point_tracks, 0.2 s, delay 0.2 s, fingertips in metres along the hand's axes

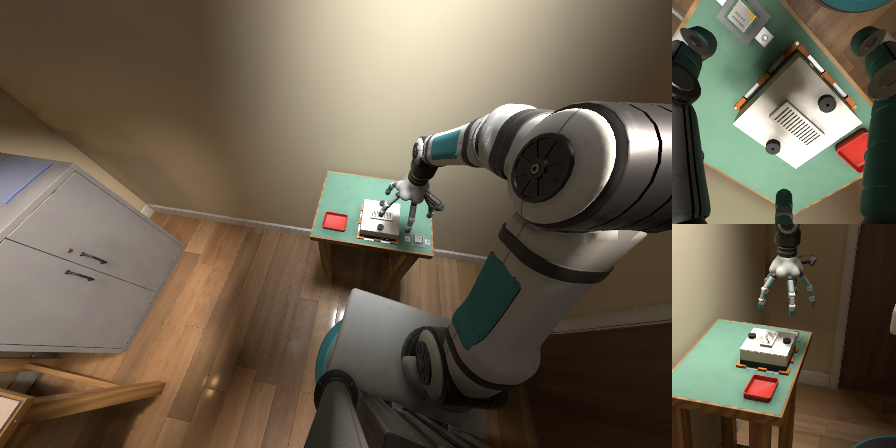R 240 -56 786, 0 51 86, -94 -29 17, 156, tips 0 -86 147, 82 -27 147, 51 70 147, -51 70 147, -82 -27 147. Camera 834, 0 -51 -86
0: (413.8, 184.5, 0.683)
1: (428.9, 214.1, 0.771)
2: (379.0, 200.3, 0.801)
3 thumb: (0.000, -0.086, 0.147)
4 index: (0.082, -0.027, 0.147)
5 middle: (0.051, 0.070, 0.147)
6 ring: (-0.051, 0.070, 0.147)
7 little: (-0.082, -0.027, 0.147)

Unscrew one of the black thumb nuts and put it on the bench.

0: (411.8, 181.5, 0.687)
1: (420.9, 214.8, 0.768)
2: (383.8, 194.5, 0.813)
3 thumb: (0.000, -0.074, 0.147)
4 index: (0.066, -0.021, 0.147)
5 middle: (0.041, 0.055, 0.147)
6 ring: (-0.041, 0.055, 0.147)
7 little: (-0.066, -0.021, 0.147)
